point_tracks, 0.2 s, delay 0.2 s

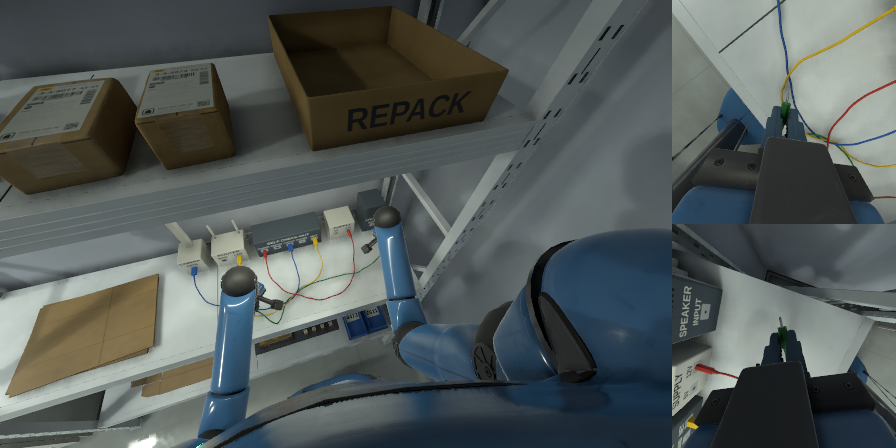R 191 79 884, 21 42 88, 71 55 -43, 11. L -255 257 747, -15 55 82, 44 -71 56, 11. Base. Camera 828, 0 -61 -79
0: (387.0, 232.1, 0.778)
1: (384.4, 242.4, 0.891)
2: (391.3, 247.4, 0.878)
10: (245.5, 294.9, 0.649)
11: (254.6, 302.6, 0.756)
12: (248.3, 311.7, 0.738)
base: (0.000, 0.000, 0.000)

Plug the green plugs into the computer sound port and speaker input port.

0: (389.5, 231.1, 0.782)
1: (382.9, 241.0, 0.896)
2: (388.3, 242.3, 0.892)
10: (283.6, 278.5, 0.680)
11: (289.7, 288.0, 0.787)
12: (284.1, 291.3, 0.780)
